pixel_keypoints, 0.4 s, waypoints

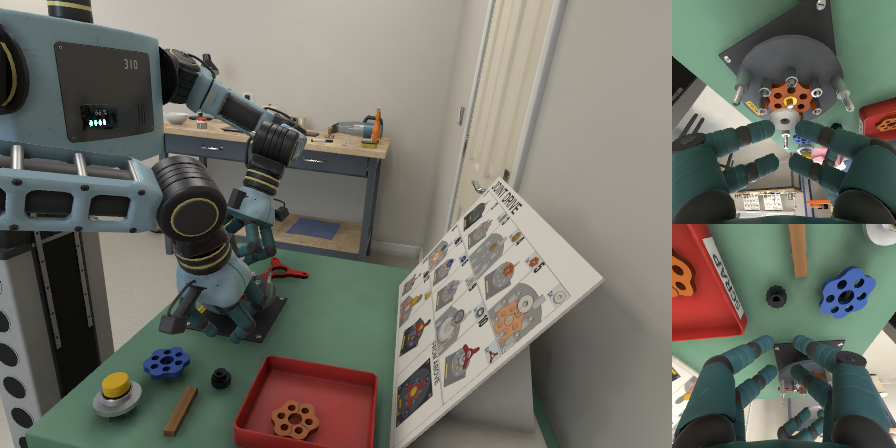R -149 135 538, 0 73 68, -97 -18 19, 18, tips 19 -18 130, 19 17 130, -19 15 130, -19 -16 130. L -179 69 657, -34 94 -5, 80 26 -54, 17, tips 19 17 109, 19 -16 109, -19 -12 107, -19 12 108. Base. Camera 403, 9 -94 -34

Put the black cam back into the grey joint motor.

R366616452403689474373681471t500499501i500502501m500504501r500497501 L415483490395585494387579482t500497498i500505497m500500500r500499499 B500500500
